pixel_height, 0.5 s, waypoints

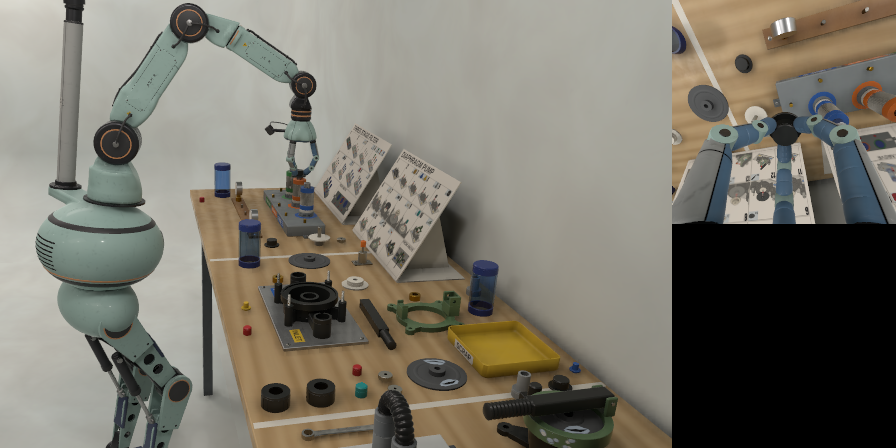R -90 437 1903, -1 100 -1, 47 2 88, 25, tips 0 -19 146, 18 11 146, -18 11 146. Base. Camera 641, 2 30 95, 100 -5 0

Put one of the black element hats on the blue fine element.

R307168188501475499486t500507497i488495495m511495495 B500500500
